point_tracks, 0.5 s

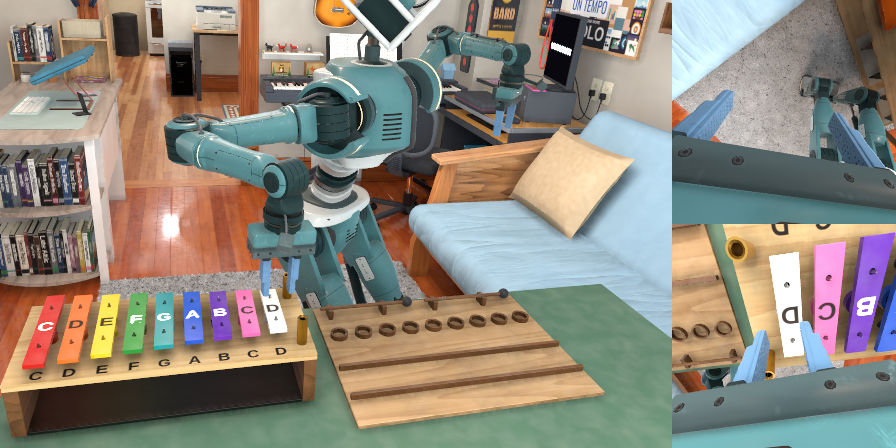R -104 113 1039, -11 90 42, -93 6 -36, 36. L 490 -283 1702, -6 91 41, -51 32 -80, 110. Base. Camera 704, 6 -91 -41
0: (281.6, 225.6, 0.988)
1: (292.2, 284.2, 1.049)
2: (261.8, 287.4, 1.028)
10: (509.4, 85.5, 1.653)
11: (495.5, 131.0, 1.650)
12: (507.9, 122.5, 1.754)
base: (0.000, 0.000, 0.000)

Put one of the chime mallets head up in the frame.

0: (319.8, 209.9, 1.019)
1: (311.5, 264.1, 1.086)
2: (294.2, 267.3, 1.060)
10: (509.4, 85.6, 1.653)
11: (495.5, 131.1, 1.650)
12: (507.9, 122.6, 1.754)
